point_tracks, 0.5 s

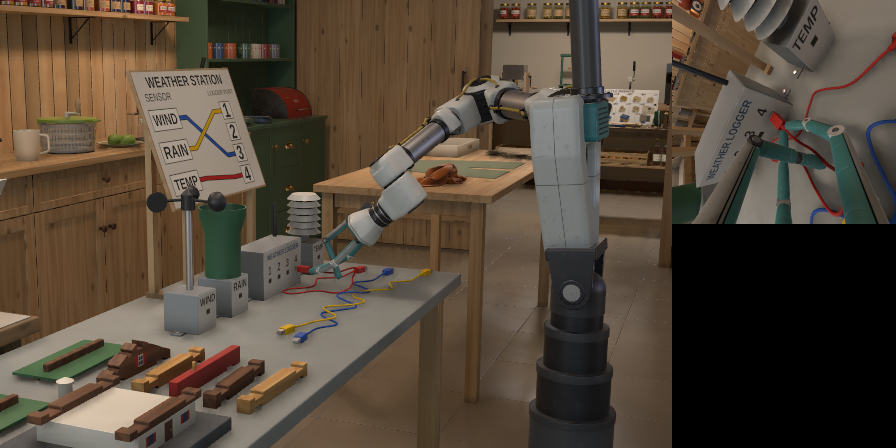R -53 102 2227, -71 58 40, 59 80 -10, 35, tips 0 53 154, 8 4 199, -8 4 200. Base. Camera 1305, 1 -98 -18
0: (349.5, 237.4, 2.180)
1: (305.8, 257.2, 2.230)
2: (319.4, 275.9, 2.225)
3: (0.000, 0.053, 0.154)
4: (0.008, 0.004, 0.199)
5: (-0.008, 0.004, 0.200)
base: (0.000, 0.000, 0.000)

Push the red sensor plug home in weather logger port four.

0: (348.9, 237.2, 2.180)
1: (304.2, 255.5, 2.231)
2: (319.9, 277.1, 2.225)
4: (-0.015, -0.002, 0.191)
5: (0.015, -0.002, 0.191)
